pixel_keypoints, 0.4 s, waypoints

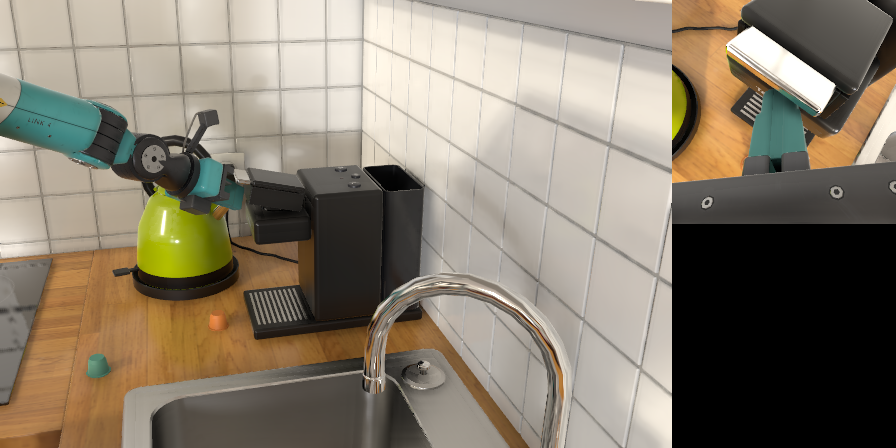R -166 -44 1141, 61 27 74, 78 -7 -62, 0. Camera 615, 0 -93 -37

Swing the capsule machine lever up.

R345361480398404483408401480
